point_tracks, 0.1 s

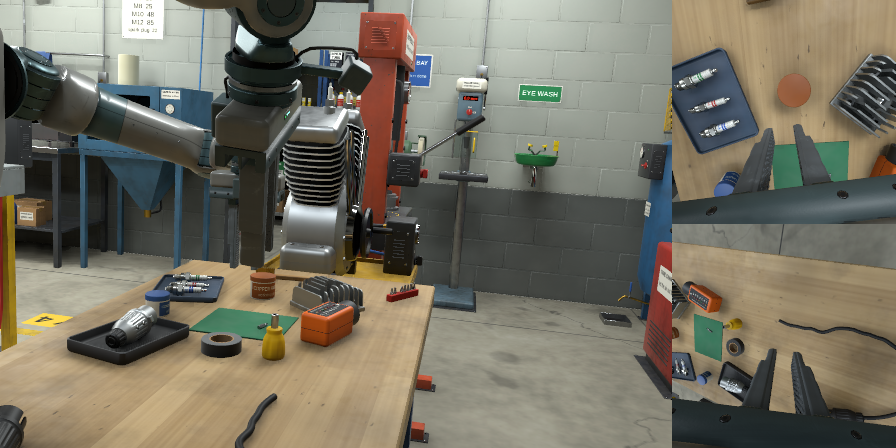R -83 24 673, -9 86 50, -19 48 -86, 22. L -169 70 1184, -6 98 16, 99 8 -11, 28. Base. Camera 352, 6 -98 -16
0: (260.0, 140.3, 0.612)
1: (261.8, 235.7, 0.691)
2: (250.1, 255.9, 0.655)
10: (246.3, 196.8, 1.164)
11: (256.4, 262.0, 1.181)
12: (231.3, 259.7, 1.186)
base: (0.000, 0.000, 0.000)

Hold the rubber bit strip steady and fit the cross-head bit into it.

0: (284.0, 160.6, 0.558)
1: (293.2, 255.4, 0.643)
2: (264.8, 275.3, 0.615)
10: (252.9, 201.0, 1.099)
11: (262.4, 270.6, 1.111)
12: (238.0, 266.8, 1.127)
